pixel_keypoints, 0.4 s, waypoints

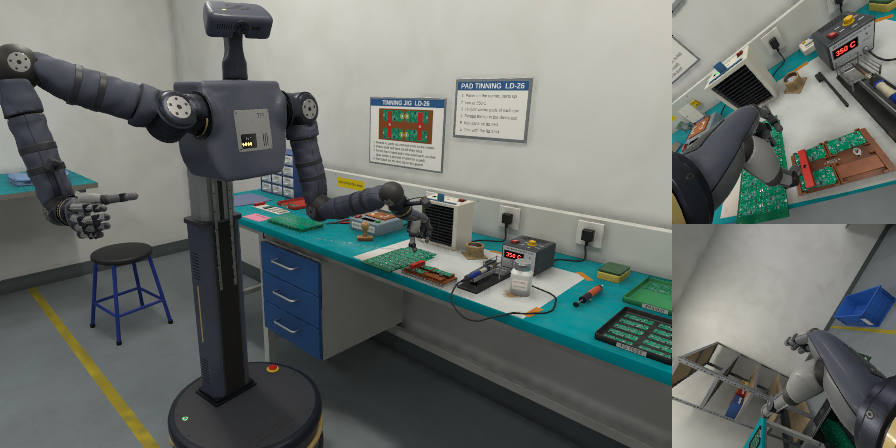R -428 -40 944, 98 -13 -12, -8 30 -95, 96, tips 15 -12 123, 21 106 124, 4 106 125, -13 107 122, -28 104 102. L 272 66 1532, 15 95 27, -65 30 -70, 39, tips 16 -8 121, 16 -81 116, 7 -44 74, -10 -40 66, -22 -39 59. Base. Camera 579, -1 -96 -28

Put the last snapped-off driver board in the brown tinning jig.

R227480500 L565452542583500538587492528t502483485i502510492m500500500r500500501l500500501 B500500500
